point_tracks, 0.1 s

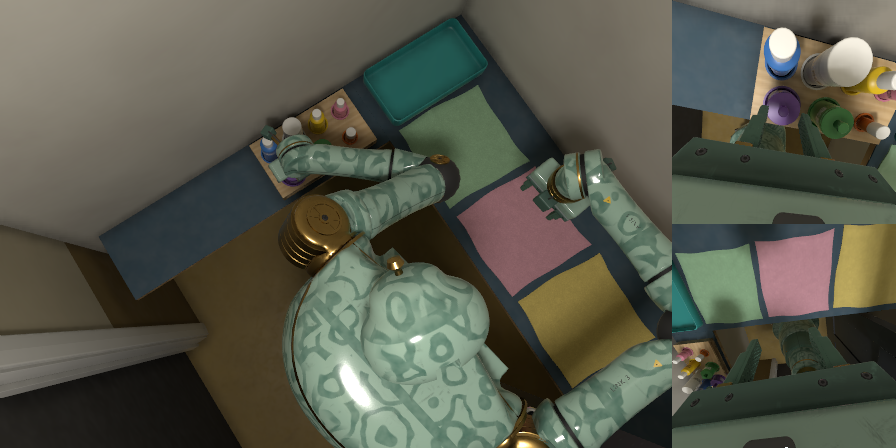R 413 -48 1157, -2 16 99, 63 77 -12, 67. L -108 -144 1394, -13 -2 99, 84 -53 10, 43. Base. Camera 1472, 1 -16 -99
0: (562.8, 185.8, 1.039)
1: (524.3, 182.8, 1.162)
2: (553.1, 215.8, 1.152)
10: (294.0, 159.4, 1.275)
11: (301.8, 157.2, 1.397)
12: (279.9, 170.7, 1.390)
base: (0.000, 0.000, 0.000)

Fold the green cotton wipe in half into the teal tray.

0: (570.3, 176.6, 1.077)
1: (534.0, 174.8, 1.200)
2: (559.2, 205.4, 1.190)
10: (293.4, 157.4, 1.258)
11: (301.4, 155.4, 1.380)
12: (279.2, 169.0, 1.374)
